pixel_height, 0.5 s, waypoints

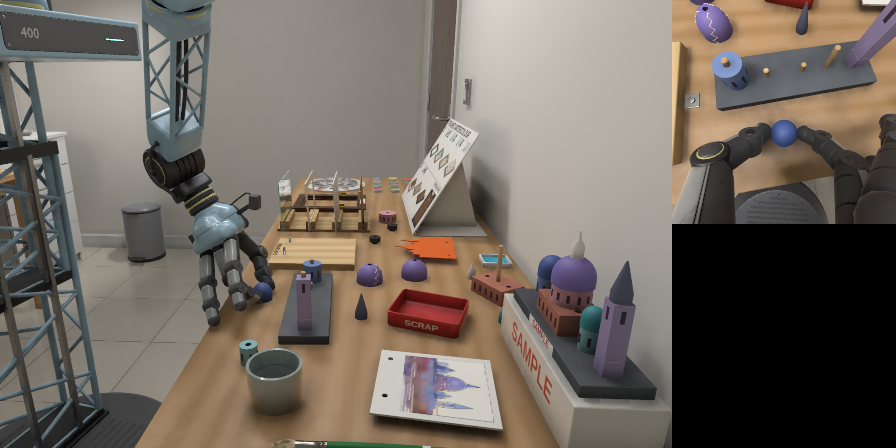R -146 385 843, 54 83 -14, -25 0 -97, 33, tips 0 -29 176, 30 121 159, 0 27 178, -30 121 159. Base. Camera 410, 0 30 96, 100 1 0

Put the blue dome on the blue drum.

R263266061500497500484t500505498i500485510m500493498r500485510
